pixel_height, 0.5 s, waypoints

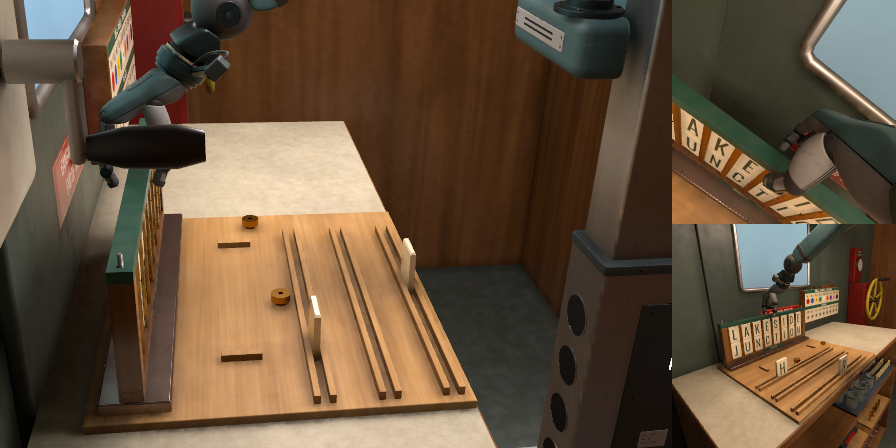R -242 403 965, 1 99 -14, -99 -1 -15, 25, tips 15 18 125, 16 74 126, 6 43 72. Base. Camera 597, 1 43 90, 100 -3 0

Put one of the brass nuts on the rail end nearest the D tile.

R154132238500500499497t500502500i500498500m500500502 B500500500
